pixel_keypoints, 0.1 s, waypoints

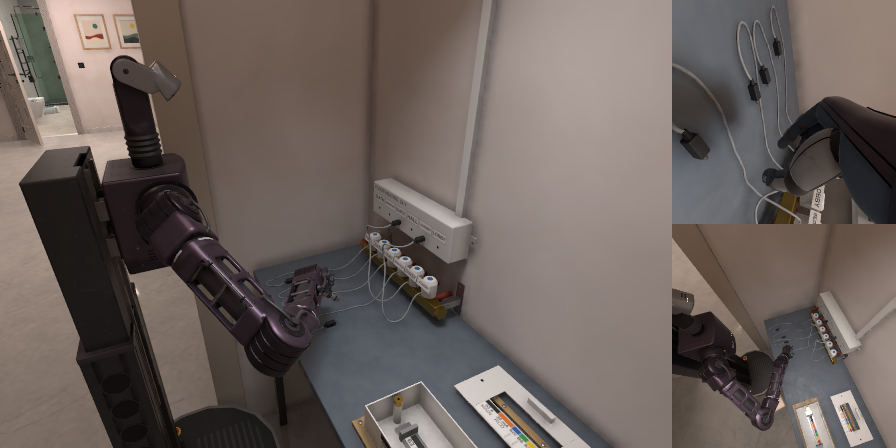R -10 196 1086, 59 54 60, -45 -39 80, 14, tips 12 20 104, 13 58 105, 6 36 62, -8 34 56, -18 32 50. Base. Camera 746, -2 -90 -44

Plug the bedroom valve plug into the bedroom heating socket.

R463598494492632497489624491t500500500i500499500m500500500r500500500l499500500 B500500500
